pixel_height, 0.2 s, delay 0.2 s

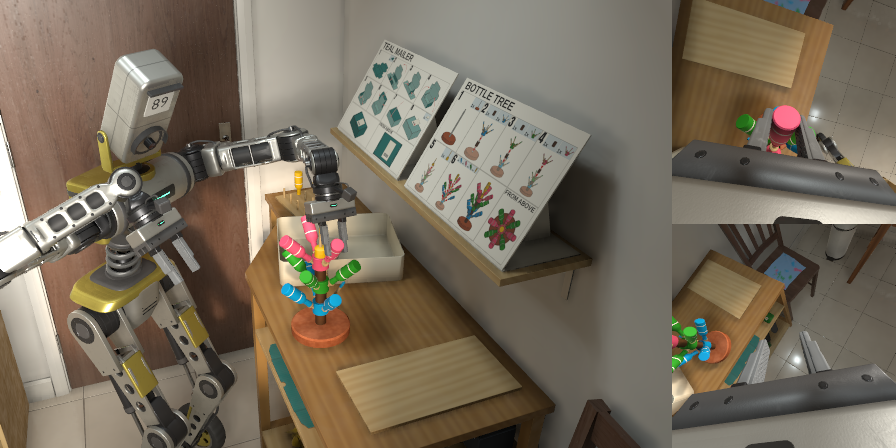R -297 673 1042, 55 79 -27, -45 0 -90, 43. L 8 740 1251, 15 93 -32, -92 0 -40, 31. Base. Camera 1047, 1 47 88, 100 -1 0

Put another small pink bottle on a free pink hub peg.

R184270374 L333251291500500501515 B500500500
